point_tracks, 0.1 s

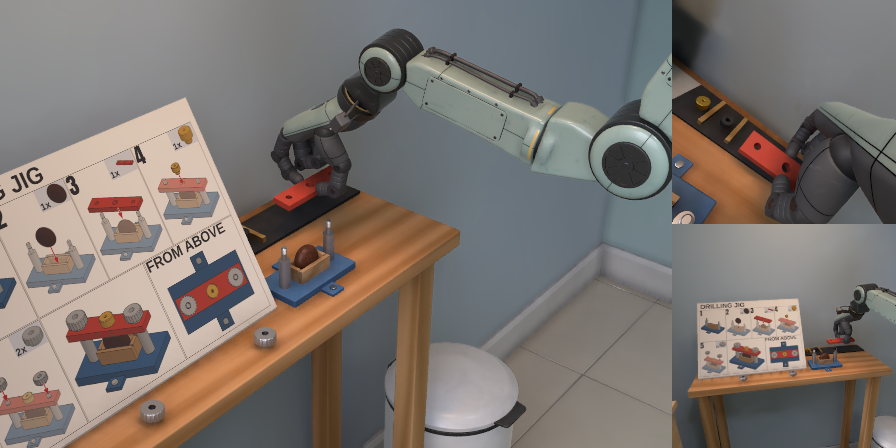R -35 -49 1535, 0 86 51, -78 -32 53, 13, tips 23 36 128, 23 82 130, 8 54 75, -13 52 67. Base. Camera 801, 0 -86 -51
0: (310.8, 116.1, 1.473)
1: (320.3, 193.3, 1.526)
2: (303.2, 186.6, 1.544)
3: (0.023, 0.036, 0.128)
4: (0.023, 0.082, 0.130)
5: (0.008, 0.054, 0.075)
6: (-0.013, 0.052, 0.067)
base: (0.000, 0.000, 0.000)

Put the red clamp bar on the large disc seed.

0: (307.0, 120.2, 1.424)
1: (313.6, 198.7, 1.479)
2: (302.7, 194.6, 1.490)
3: (0.024, 0.048, 0.123)
4: (0.025, 0.069, 0.125)
5: (0.008, 0.053, 0.076)
base: (0.000, 0.000, -0.001)
